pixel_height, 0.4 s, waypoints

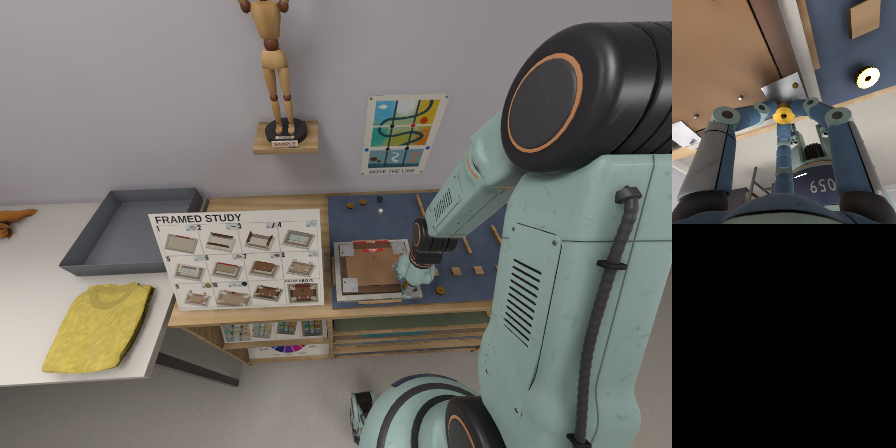R 204 679 297, 0 100 0, 65 0 -76, 19, tips 0 -17 146, 15 8 146, -15 9 146. Base. Camera 737, 0 80 61, 100 0 0

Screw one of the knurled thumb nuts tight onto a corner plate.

R406284059500556500487t500499500i501500500m499500500 B500500500
